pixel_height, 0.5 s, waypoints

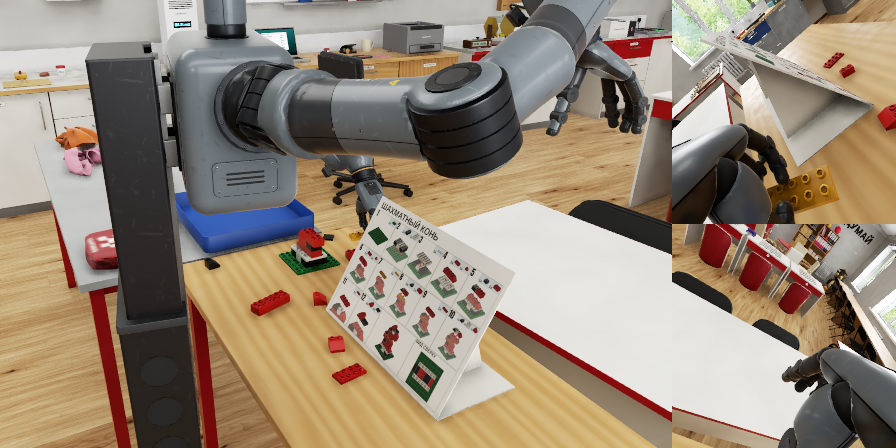R 382 226 888, 1 100 0, 95 -1 30, 96, tips 17 -13 122, 29 106 123, 6 107 125, -18 107 121. L 90 644 1390, 1 100 1, -47 0 88, 7, tips 17 -29 107, 25 -61 109, 6 -44 66, -13 -41 58. Base. Camera 760, 0 40 91, 100 0 0

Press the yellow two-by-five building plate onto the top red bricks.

R587124534500500501500 L341215156499584501493t501497498i500504498m500500500r500500500 B500500500
